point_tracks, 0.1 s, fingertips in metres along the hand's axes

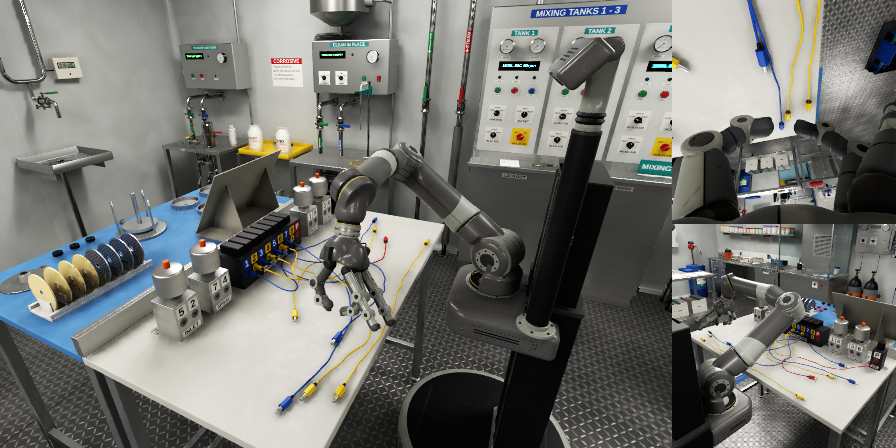R 0 200 859, -14 99 4, 77 14 -63, 24, tips 0 -25 158, 30 125 157, 0 23 160, -30 125 157. Base. Camera 668, -2 -91 -42
0: (342.3, 258.9, 0.853)
1: (327.6, 307.8, 0.873)
2: (342.3, 313.3, 0.845)
3 thumb: (0.000, -0.025, 0.158)
4 index: (0.030, 0.125, 0.157)
5 middle: (0.000, 0.023, 0.160)
6 ring: (-0.030, 0.125, 0.157)
base: (0.000, 0.000, 0.000)

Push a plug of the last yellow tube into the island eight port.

0: (346.9, 278.3, 0.814)
1: (331.4, 328.5, 0.836)
2: (348.5, 334.7, 0.813)
4 index: (0.030, 0.124, 0.157)
